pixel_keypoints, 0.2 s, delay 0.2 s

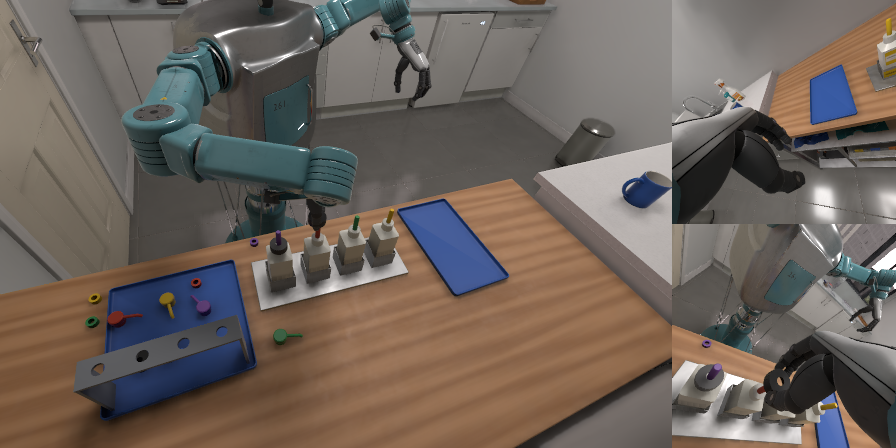R -38 -16 657, -10 66 74, 3 -75 67, 30, tips 15 23 125, 24 68 126, 7 69 125. L 216 -398 958, -10 66 74, -81 -48 32, 46, tips 15 -16 124, 23 -77 125, 6 -77 126. Base. Camera 710, 10 -66 -75

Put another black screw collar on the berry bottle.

R487418511483495517483476502t501513497i499494498m500493498 L581239500562297498579307501t500500500i500500500m500500500 B500500500
